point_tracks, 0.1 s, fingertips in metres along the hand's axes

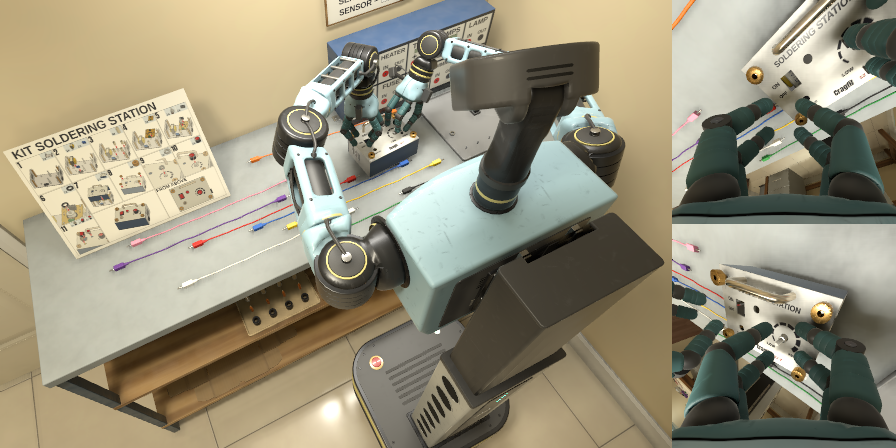R 168 -273 1203, -32 76 56, 66 -24 71, 22, tips 19 -19 131, 19 19 131, -19 19 131, -19 -19 131. L 70 -227 1153, 8 64 76, 98 9 -17, 22, tips 18 19 131, 19 -19 131, -19 -19 131, -19 20 131. Base. Camera 963, -5 -54 -84
0: (415.1, 82.0, 1.136)
1: (392.0, 123.9, 1.188)
2: (400.8, 122.7, 1.218)
3 thumb: (0.019, -0.019, 0.131)
4 index: (0.019, 0.019, 0.131)
5 middle: (-0.019, 0.019, 0.131)
6 ring: (-0.019, -0.019, 0.131)
10: (360.2, 97.2, 1.061)
11: (369.7, 137.0, 1.149)
12: (353.8, 136.1, 1.156)
13 thumb: (0.018, 0.019, 0.131)
14 index: (0.019, -0.019, 0.131)
15 middle: (-0.019, -0.019, 0.131)
16 ring: (-0.019, 0.020, 0.131)
base: (0.000, 0.000, 0.000)

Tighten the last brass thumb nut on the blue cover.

0: (414.6, 86.0, 1.148)
1: (389.8, 127.8, 1.192)
2: (402.6, 126.0, 1.237)
4 index: (0.019, 0.040, 0.134)
5 middle: (-0.019, 0.046, 0.134)
10: (354.4, 94.0, 1.071)
11: (367.4, 129.1, 1.166)
12: (353.2, 135.1, 1.161)
13 thumb: (0.018, 0.018, 0.131)
